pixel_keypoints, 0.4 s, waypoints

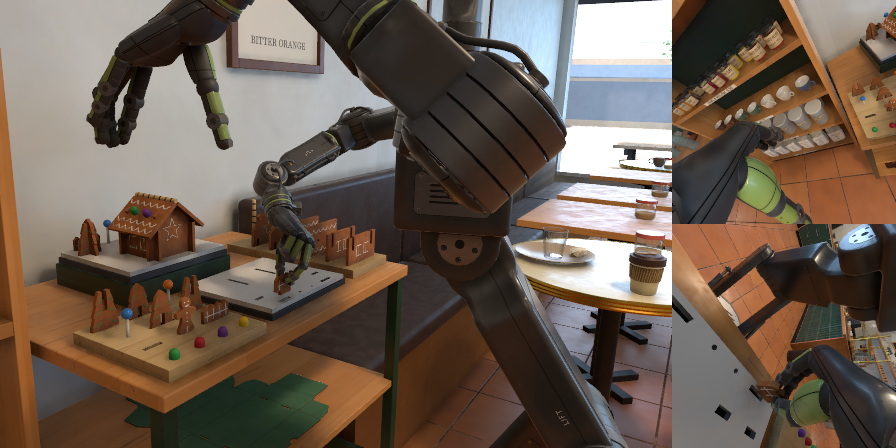R -101 106 1165, -28 93 -22, 85 14 -50, 4, tips 15 36 125, 25 54 126, 6 55 125, -10 43 56, -22 41 51. L -173 -92 602, -2 97 22, 98 7 -20, 96, tips 15 12 123, 21 -106 124, 4 -106 125, -13 -107 122, -28 -104 102. Base. Camera 1236, 2 -97 -22

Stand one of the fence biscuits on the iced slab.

R467497501445579500453582502t501510496i498494498m500495498r500500500l501499501 L328186499385370499283365500 B500500500
